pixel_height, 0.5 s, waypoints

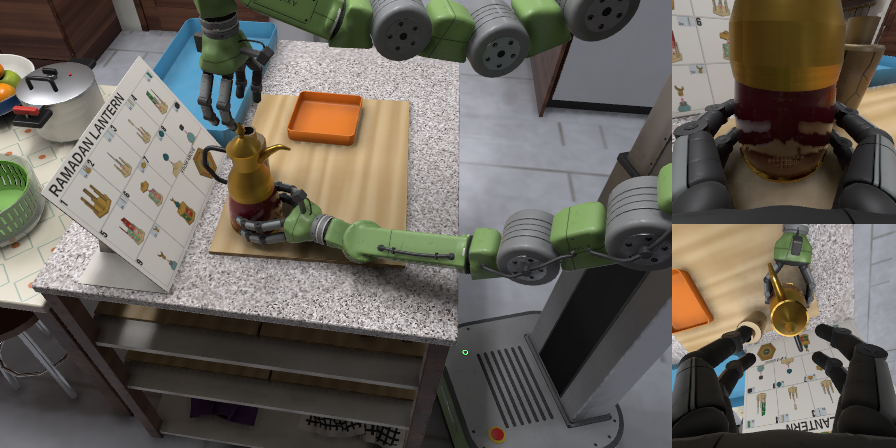R -191 579 794, 0 100 0, -40 0 -92, 70, tips 18 -43 146, 18 43 146, -18 42 146, -18 -44 146. L -178 826 775, -85 14 50, 50 0 86, 100, tips 18 58 147, 18 -58 147, -18 -59 147, -18 59 147. Base. Camera 879, -1 75 66, 100 2 0

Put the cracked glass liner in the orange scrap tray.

R236097259500496500501t500500500i500501500m500501500r500500500 L259208053500500501485t499470499i501553492m500554492r501438489 B500500500
